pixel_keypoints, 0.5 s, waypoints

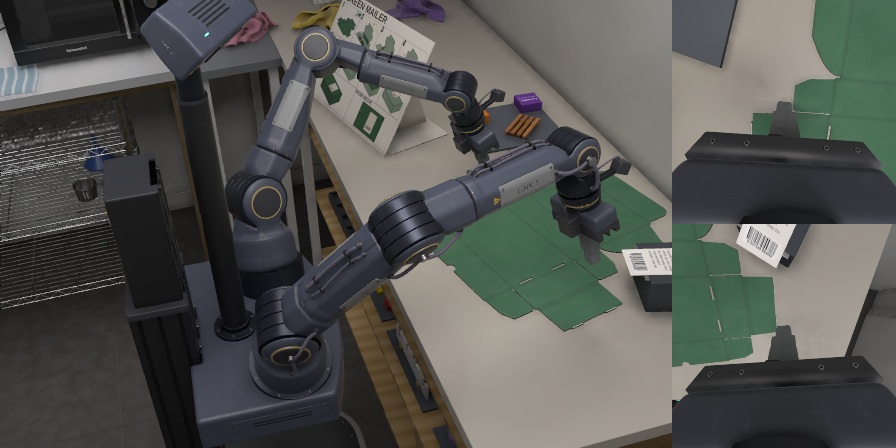R 448 56 1438, 32 77 56, 48 37 -79, 0. L 340 -136 1882, 36 64 68, 46 51 -72, 0. Base. Camera 1109, -7 -79 -60

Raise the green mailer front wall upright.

R769441561774501567782508569 L633354500 B500500500
